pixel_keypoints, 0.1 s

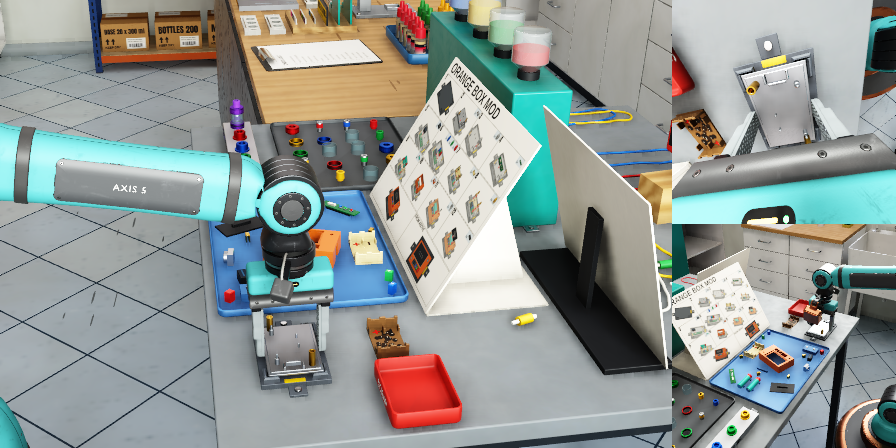R -62 163 1296, 0 89 45, -99 7 -15, 73. Camera 756, 1 -89 -45

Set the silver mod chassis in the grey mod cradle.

R453568502484676501425685502
